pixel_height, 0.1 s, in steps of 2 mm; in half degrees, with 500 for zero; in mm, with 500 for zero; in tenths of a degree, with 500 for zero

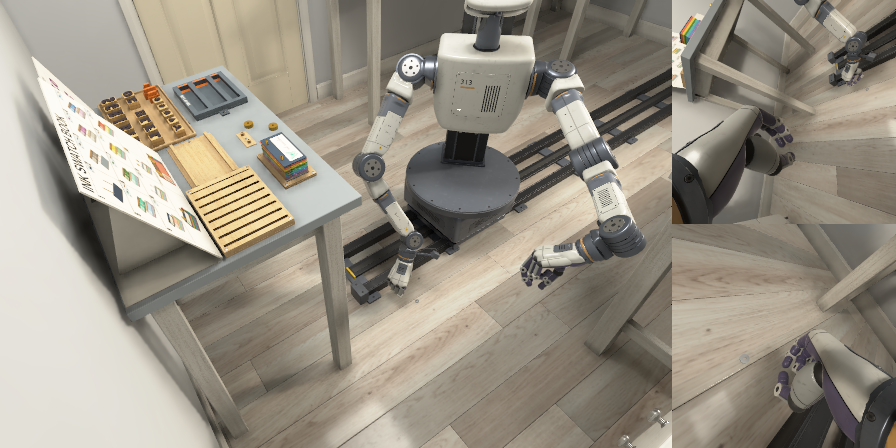R 166 1436 994, 0 100 0, -45 0 -89, 0, tips 17 36 106, 18 57 108, 6 43 74, -10 40 66, -22 39 60. L 439 928 657, -23 95 -23, 89 11 -45, 13, tips 15 -33 125, 24 -60 125, 7 -61 126, -10 -40 66, -21 -39 60. Base. Camera 1467, -5 72 69, 100 6 0

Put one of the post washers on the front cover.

R407294013500492500513t500491500i499510500m500500500r500500500l500500500 L535281269500500500501t500500500r500500500l500500500 B500500500
